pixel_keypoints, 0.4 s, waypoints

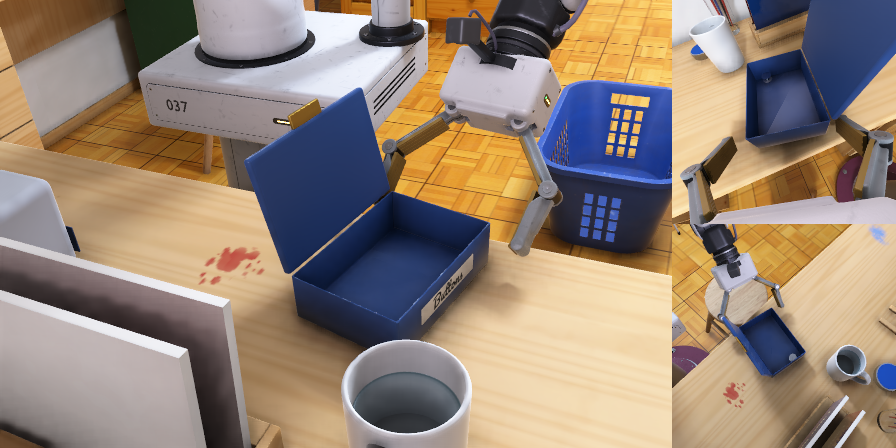R 104 4 681, -40 91 -9, -78 -29 55, 144. Camera 427, -8 -82 -57

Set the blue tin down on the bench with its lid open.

R643343504656539530547483492
